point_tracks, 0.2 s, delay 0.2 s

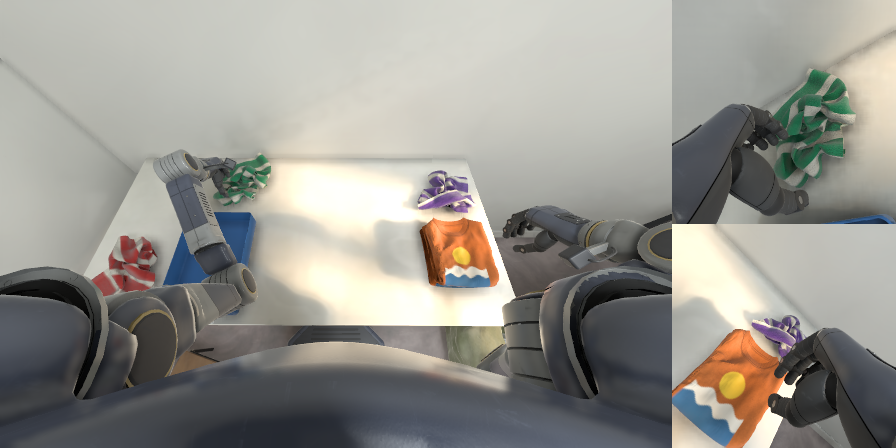R 405 37 508, 0 47 88, -17 -87 46, 18, tips 15 30 124, 21 63 125, 4 63 125, -13 64 122, -28 66 109. L -368 -134 746, 0 46 89, 19 87 -45, 65, tips 15 -7 125, 21 -87 125, 4 -87 125, -13 -88 122, -28 -89 109. Base. Head 0 62. Camera 730, 0 -47 -88
0: (560.6, 212.5, 0.402)
1: (518.2, 247.2, 0.499)
2: (509.1, 231.9, 0.517)
3: (0.015, 0.030, 0.124)
4: (0.021, 0.063, 0.125)
5: (0.004, 0.063, 0.125)
6: (-0.013, 0.064, 0.122)
7: (-0.028, 0.066, 0.109)
10: (206.2, 156.8, 0.639)
11: (224.2, 193.2, 0.727)
12: (224.8, 172.9, 0.765)
13: (0.015, -0.007, 0.125)
14: (0.021, -0.087, 0.125)
15: (0.004, -0.087, 0.125)
16: (-0.013, -0.088, 0.122)
17: (-0.028, -0.089, 0.109)
base: (0.000, 0.000, 0.000)
head: (-0.001, 1.081)

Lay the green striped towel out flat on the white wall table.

0: (560.6, 212.5, 0.402)
1: (518.2, 247.3, 0.499)
2: (509.1, 231.9, 0.517)
4: (0.021, 0.064, 0.125)
5: (0.004, 0.064, 0.126)
10: (205.7, 156.6, 0.654)
11: (223.3, 192.5, 0.741)
12: (223.9, 172.8, 0.779)
13: (0.015, -0.006, 0.125)
